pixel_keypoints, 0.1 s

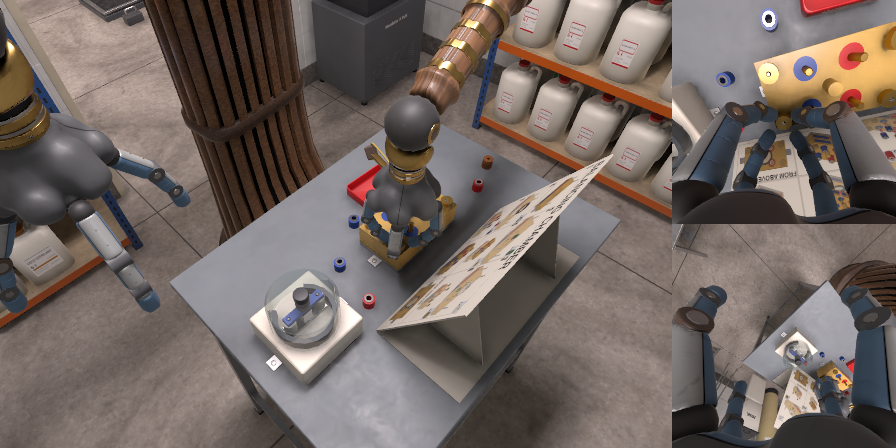R -288 25 569, 5 63 78, 72 -56 41, 195, tips 0 -110 179, 109 0 179, 0 109 179, -109 0 179. L 125 28 903, 4 63 78, 26 -76 60, 35, tips 0 28 178, 27 1 178, 4 -27 179, -25 0 177. Base. Camera 816, -5 -63 -78

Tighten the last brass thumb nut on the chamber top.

R217425501t500500500i500500500m500500500r500500500 L567456497561503497565533499t500499501i499499500m496501500r499500501 B500500500
